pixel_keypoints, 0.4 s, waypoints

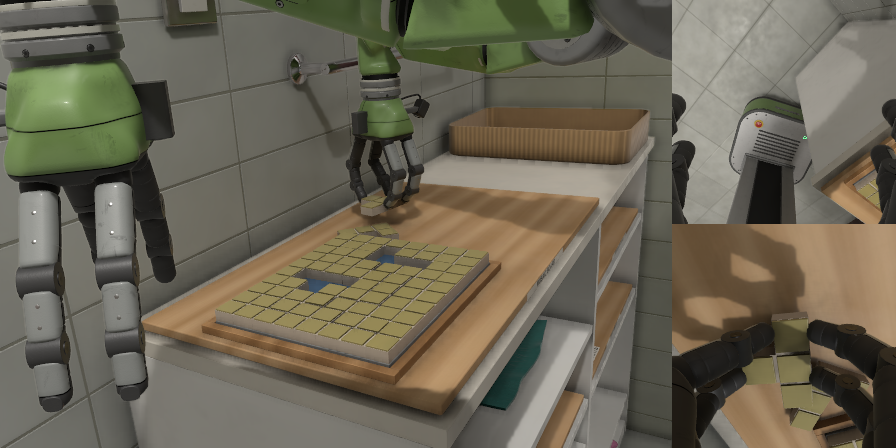R 78 -46 983, 8 95 31, 60 21 -77, 20, tips 18 -13 143, 18 23 145, -18 26 146, -18 -36 147. L -131 54 384, 8 95 31, -14 -30 94, 126, tips 18 74 147, 18 -74 147, -18 -74 147, -18 74 147. Base. Camera 330, -8 -95 -31

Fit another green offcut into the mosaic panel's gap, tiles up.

R531324433527447427543448446t500503499i500482493m500480494r500529493 L244336499 B500500500
